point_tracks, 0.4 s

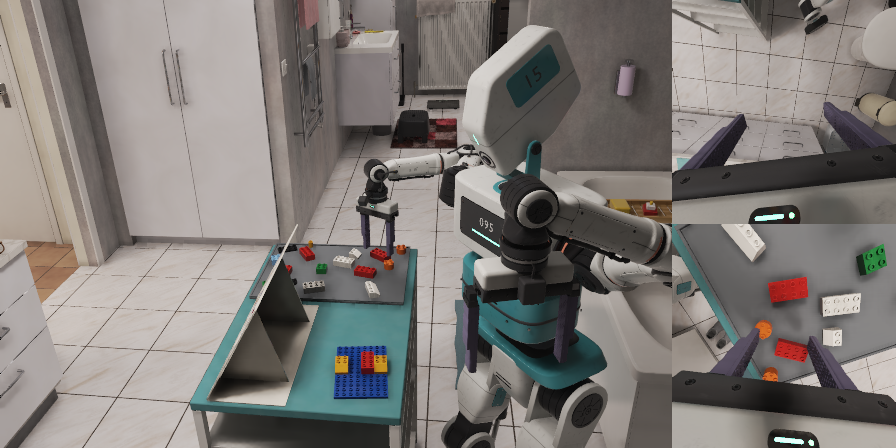R 133 75 1996, 6 90 43, -76 -24 60, 79. L 273 202 961, 6 90 44, 99 -10 7, 128. Base. Camera 1016, -6 -90 -44
0: (376.2, 212.2, 1.944)
1: (390.2, 251.0, 1.966)
2: (364.9, 242.8, 2.026)
10: (520.5, 288.4, 0.908)
11: (562.2, 350.5, 0.966)
12: (467.2, 361.3, 0.956)
base: (0.000, 0.000, 0.000)

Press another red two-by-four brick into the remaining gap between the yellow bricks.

0: (377.8, 210.2, 1.984)
1: (390.3, 248.8, 2.003)
2: (367.7, 239.3, 2.070)
10: (520.4, 288.6, 0.908)
11: (562.1, 350.7, 0.966)
12: (467.1, 361.5, 0.956)
